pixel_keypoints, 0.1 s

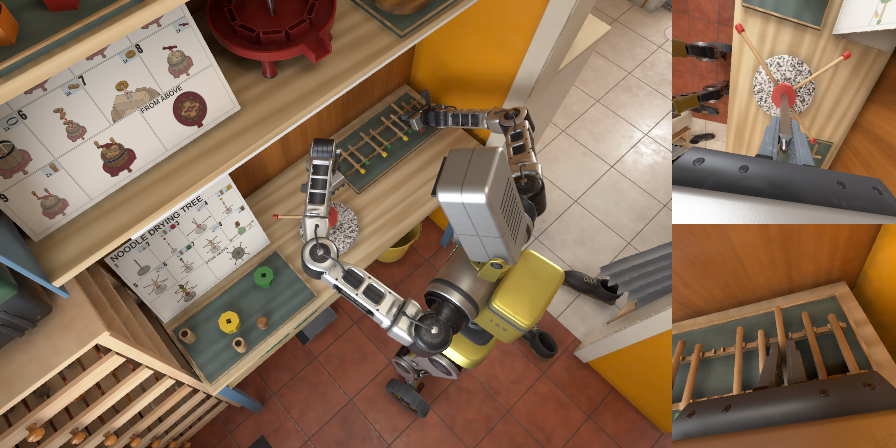R 265 -410 1794, -50 -23 84, 75 -60 28, 9. L -28 -96 1398, 2 44 90, -67 -66 34, 14. Base. Camera 1471, -2 -44 -90

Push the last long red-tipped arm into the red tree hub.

R589340486566341487569337485 L487419502487449500491456504 B500500500
